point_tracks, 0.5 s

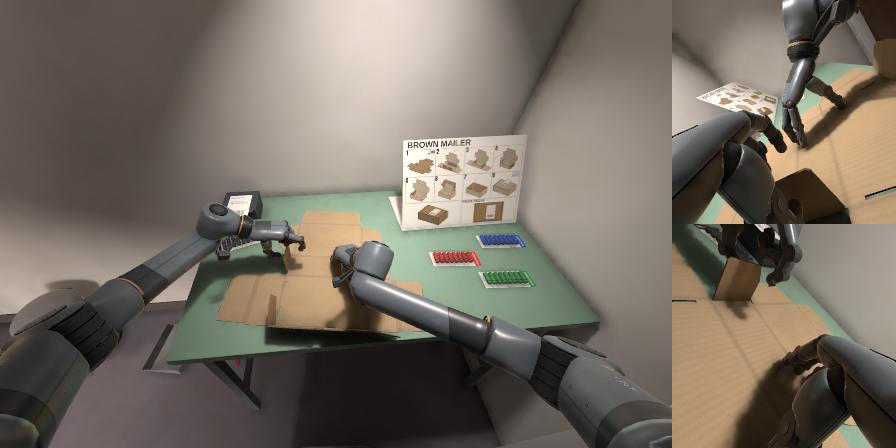R 24 146 760, -1 69 72, -40 -67 63, 96, tips 17 -12 121, 29 106 123, 6 107 125, -18 107 121. L -134 80 755, 36 61 71, -91 39 13, 36, tips 17 -11 112, 27 -82 114, 6 -44 75, -13 -40 67. Base. Head -1 45. Camera 654, 0 -71 -70
0: (344.6, 247.3, 0.673)
1: (352.0, 288.9, 0.723)
2: (335.3, 257.8, 0.796)
3: (0.017, -0.012, 0.121)
4: (0.029, 0.106, 0.123)
5: (0.006, 0.107, 0.125)
6: (-0.018, 0.107, 0.121)
10: (266.7, 225.5, 0.671)
11: (280.8, 253.8, 0.759)
12: (297.7, 246.6, 0.752)
13: (0.017, -0.011, 0.112)
14: (0.027, -0.082, 0.114)
15: (0.006, -0.044, 0.075)
16: (-0.013, -0.040, 0.067)
base: (0.000, 0.000, 0.000)
head: (-0.011, 0.780)

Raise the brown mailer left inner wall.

0: (345.5, 250.8, 0.683)
1: (352.0, 290.4, 0.735)
2: (336.9, 262.1, 0.803)
3: (0.019, -0.007, 0.123)
5: (0.006, 0.106, 0.126)
10: (232.3, 236.9, 0.633)
11: (247.1, 266.4, 0.720)
12: (265.7, 260.4, 0.715)
13: (0.018, -0.010, 0.112)
